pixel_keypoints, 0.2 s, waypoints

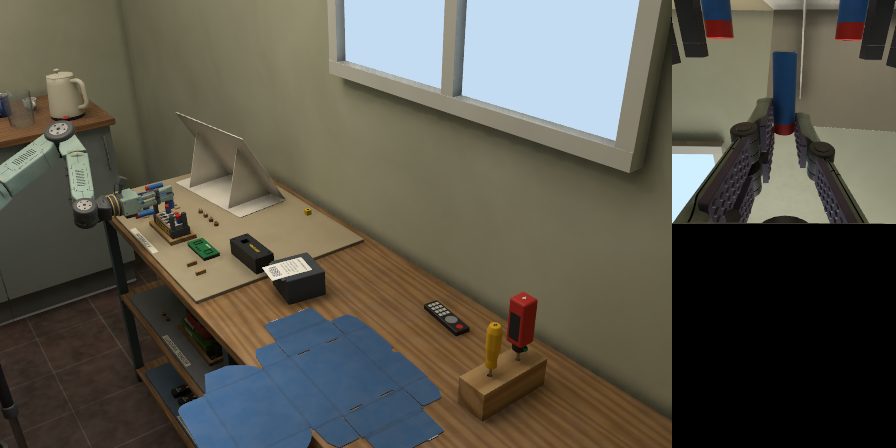R -530 -99 2060, 82 -28 50, -57 -35 74, 17. Base. Camera 980, -3 -89 -45

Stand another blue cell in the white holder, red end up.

R293474504333461506329457503 B501500500
